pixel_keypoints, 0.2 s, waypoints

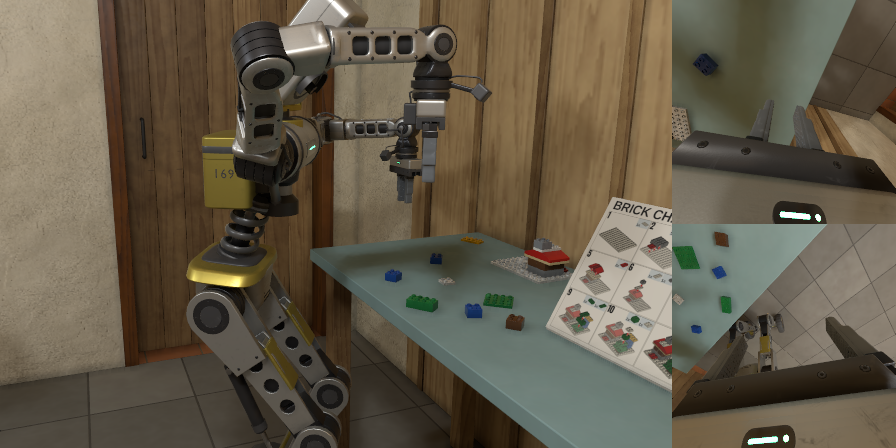R 159 -94 1072, -1 97 23, -13 23 -97, 110. L 204 -77 1839, -1 97 23, -43 -21 88, 29. Base. Camera 497, 1 -97 -23

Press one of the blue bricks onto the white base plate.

R593313500590410500591426500 L572406492567464493574469492 B501500500
